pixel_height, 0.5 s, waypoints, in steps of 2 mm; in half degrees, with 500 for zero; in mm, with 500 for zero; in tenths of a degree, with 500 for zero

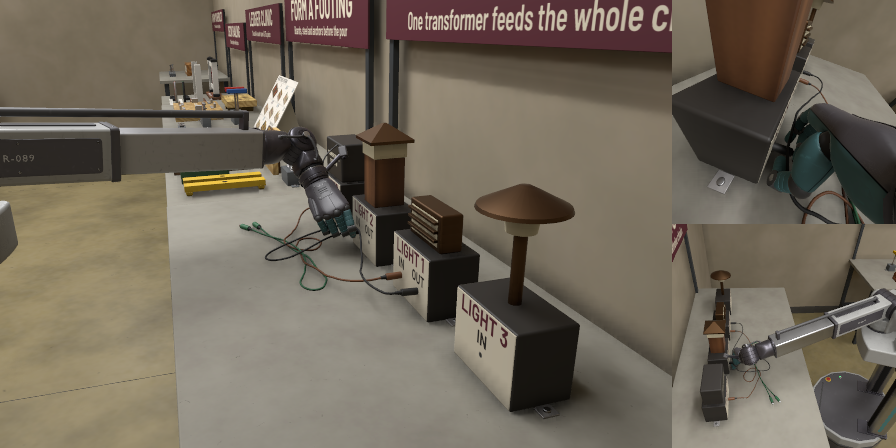R 25 428 1157, 37 93 8, 24 -1 -97, 8, tips 18 28 104, 18 67 105, 6 36 86, -8 31 78, -18 32 70. Base. Camera 1309, -1 33 95, 100 2 0

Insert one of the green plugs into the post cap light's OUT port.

R331236442500500500499t500500500i500500500m500500500r500500500l500500501 B500500500
